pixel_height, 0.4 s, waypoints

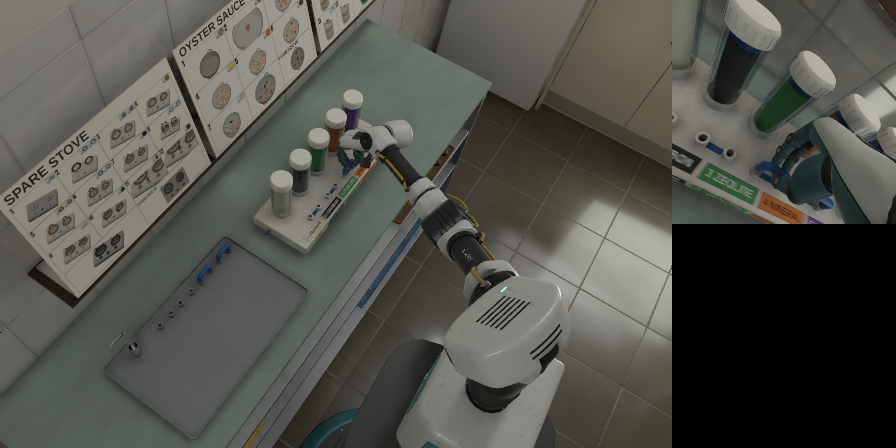R 141 1400 1034, -2 100 2, -82 -3 57, 5, tips 15 36 124, 24 56 125, 6 56 125, -10 43 56, -22 41 51. Base. Camera 1485, 6 86 51, 100 -8 0

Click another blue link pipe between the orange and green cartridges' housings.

R348165069500500500495t504525490i497487495m499489495r500500500l500500500 B500500500
